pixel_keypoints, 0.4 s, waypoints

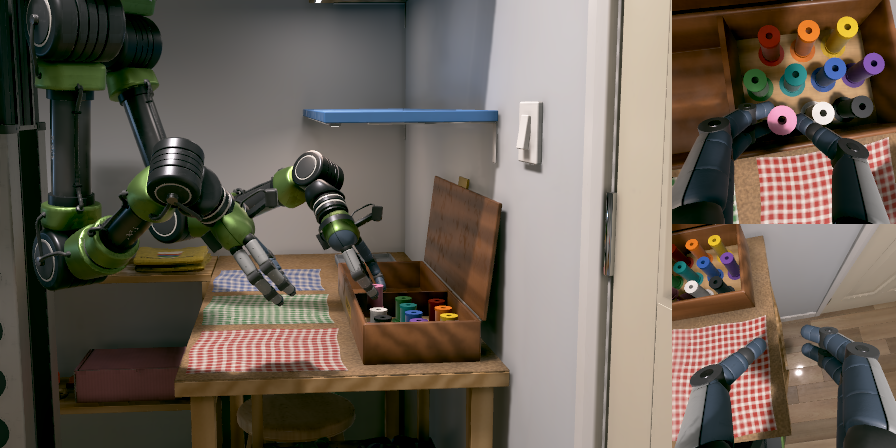R -80 93 1250, 62 78 11, 0 15 -99, 38, tips 0 -29 146, 12 27 146, -12 27 147. L 66 114 1500, 49 87 4, -16 14 -98, 21, tips 0 19 145, 12 -19 146, -12 -20 146. Base. Camera 410, -1 -99 -14

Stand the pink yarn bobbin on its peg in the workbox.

R394498500t500500500i500501500m500500500 L503516501534606506536601496t500491497i500508498m500510497 B500500500
